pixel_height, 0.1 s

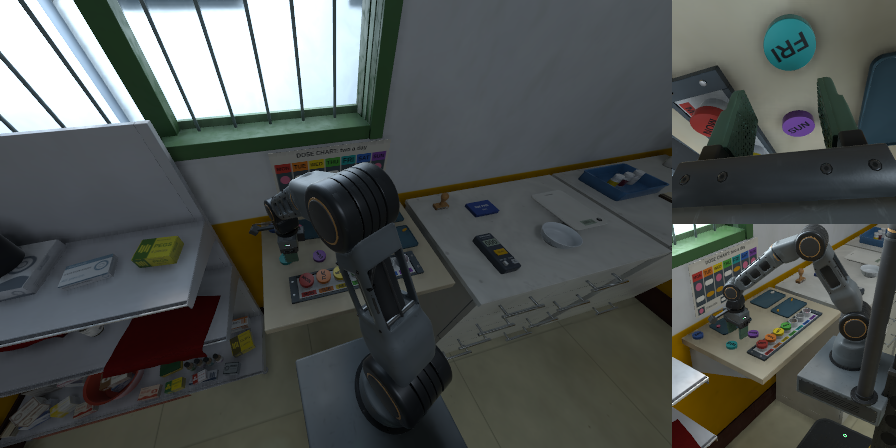R -142 587 442, 1 100 0, -14 0 99, 55. Base. Camera 649, 0 72 69, 100 0 0

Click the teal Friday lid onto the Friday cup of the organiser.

R284250053500500501500 B500500500
